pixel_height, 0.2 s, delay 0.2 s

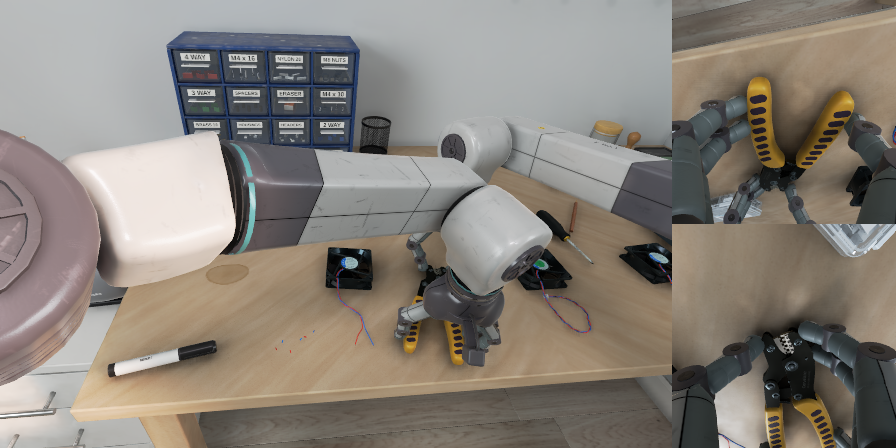R 202 446 484, 0 100 0, 94 0 -35, 34, tips 0 -26 144, 12 20 145, -12 31 147. L 175 443 335, 5 97 24, -99 2 13, 81, tips 0 61 146, 12 -37 146, -12 -37 146. Camera 464, 3 59 81, 100 -4 0

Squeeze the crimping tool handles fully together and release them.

R437267018500501500482t500521493i500490497m500473492 L445336021501498499453t500464497i500531493m500529494
